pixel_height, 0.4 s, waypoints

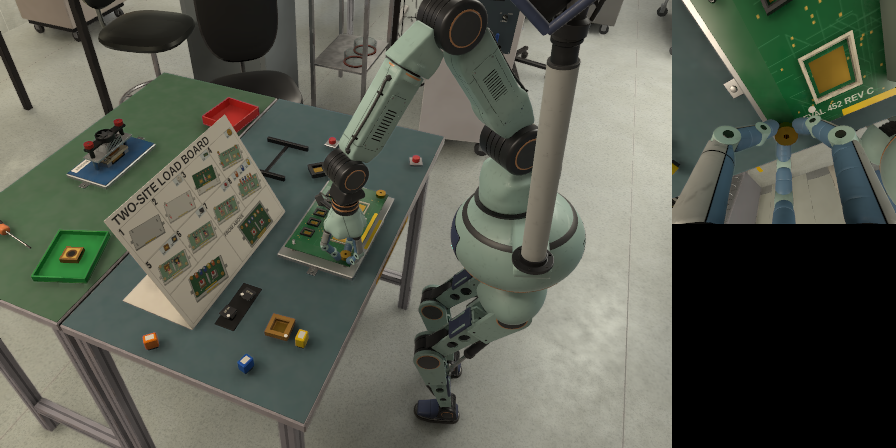R 27 936 893, 1 100 0, 98 -1 19, 18, tips 0 -15 145, 16 10 146, -15 9 145. Base. Camera 987, 0 68 73, 100 -1 0

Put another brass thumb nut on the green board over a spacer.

R344255047500524500485t501520489i471483479m526488484 B500500500
